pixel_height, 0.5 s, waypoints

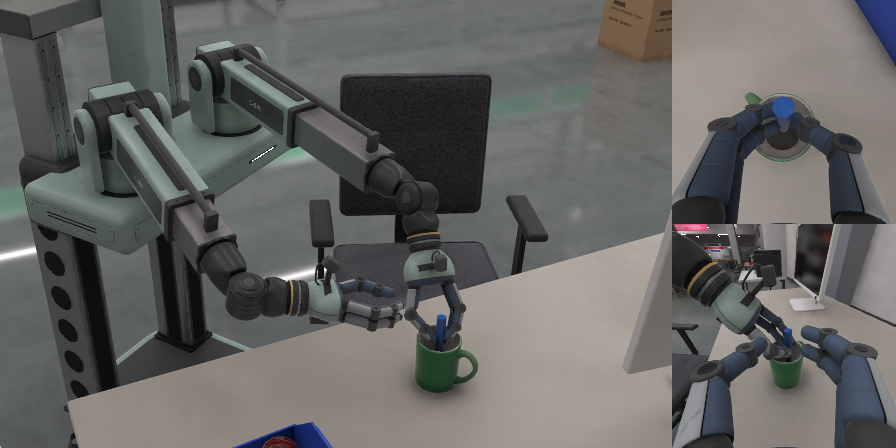R 101 791 1094, 97 16 18, 18 -3 -98, 36, tips 0 -27 145, 12 26 146, -12 26 146. L 189 869 1107, 15 76 -64, -98 3 -19, 9, tips 0 14 145, 12 -13 147, -12 -11 146. Camera 975, 1 50 86, 100 -1 0

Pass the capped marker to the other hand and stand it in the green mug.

R390301183500500500501t500500500i500501500m500500500 L438334105500500500513t500506500i500494500m500491500
